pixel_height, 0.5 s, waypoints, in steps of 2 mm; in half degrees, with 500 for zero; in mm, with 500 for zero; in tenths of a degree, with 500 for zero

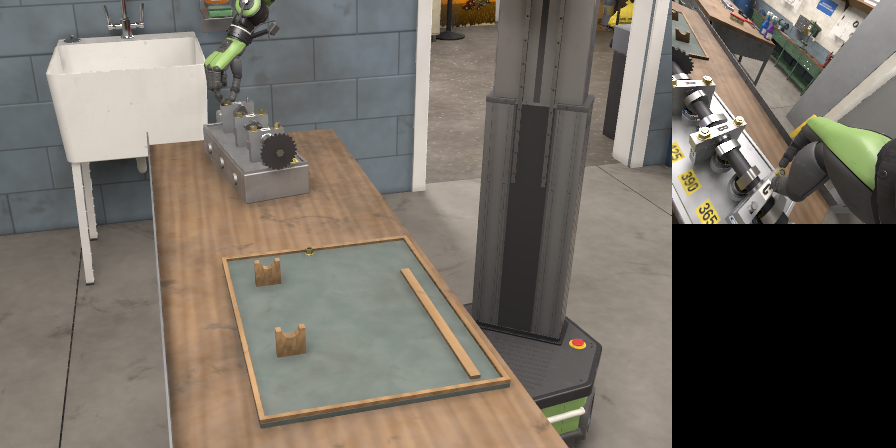R -272 544 1865, 0 100 -1, -72 -1 -69, 7, tips 17 32 124, 16 62 126, 7 45 70, -10 42 62. Base. Camera 1562, -1 43 90, 100 1 0

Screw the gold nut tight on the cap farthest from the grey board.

R226097509500500500493t490510500i508490499m500500499r500500500
